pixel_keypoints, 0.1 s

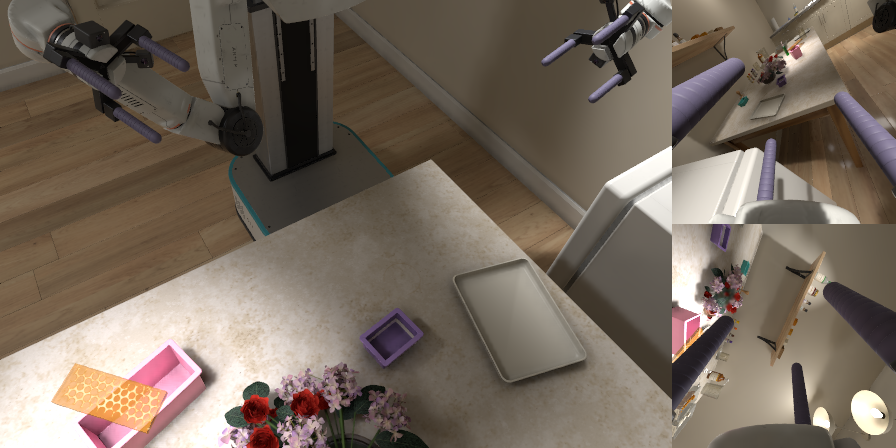R -260 -176 703, 80 52 -30, 59 -78 21, 116. L 455 -294 935, -75 56 -35, -60 -38 70, 116. Camera 769, 1 -60 -80

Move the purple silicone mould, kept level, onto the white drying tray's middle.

R261264507281372505345266500 L776224500708256500776274500
